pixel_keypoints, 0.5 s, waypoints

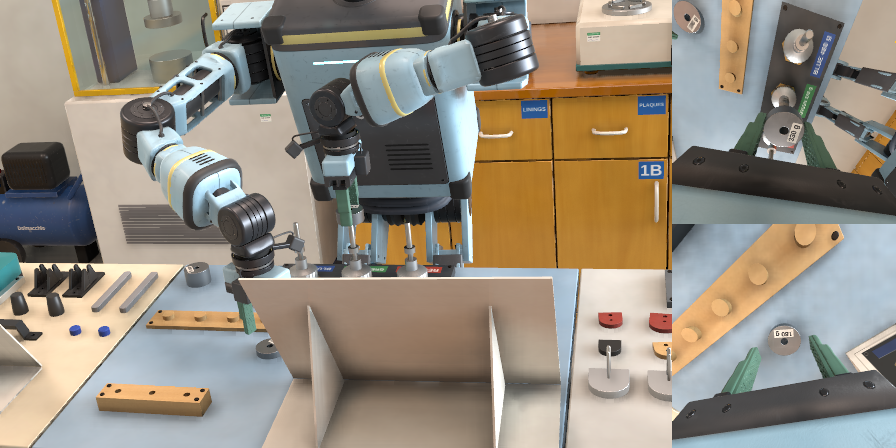R -117 181 1657, 13 90 41, 78 16 -60, 68. L 25 -21 1769, 12 90 41, 23 -43 88, 49. Base. Camera 862, -12 -91 -41

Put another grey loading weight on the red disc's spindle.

R423586506414669506453688506 L505399503517481500510501505 B500500500
